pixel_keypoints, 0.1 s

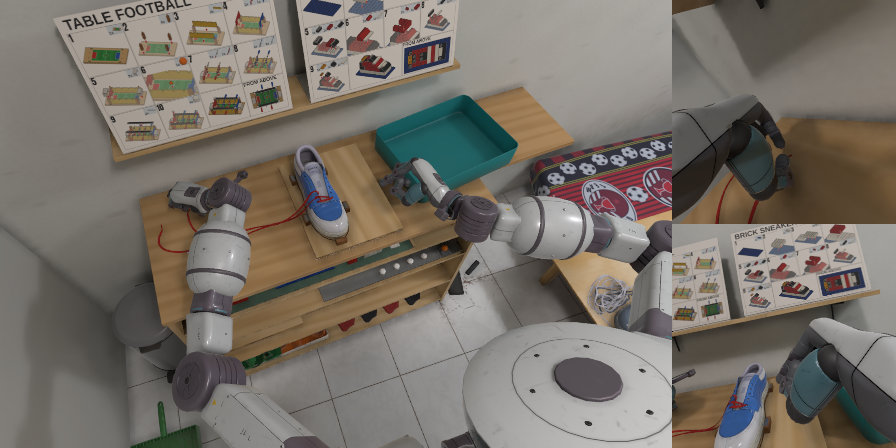R 131 -106 1096, -78 10 62, -1 -99 15, 0, tips 29 54 100, 26 59 154, 9 55 93. L -439 -44 1255, -32 39 86, 90 40 15, 3, tips 24 -41 133, 27 -75 135, 9 -55 93. Base. Camera 1826, 0 -54 -84

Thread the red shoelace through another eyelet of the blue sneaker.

R591426500t500500500i500500500m500500501 L353447496357478497347471496t500501500i499499500m500500500 B500500500
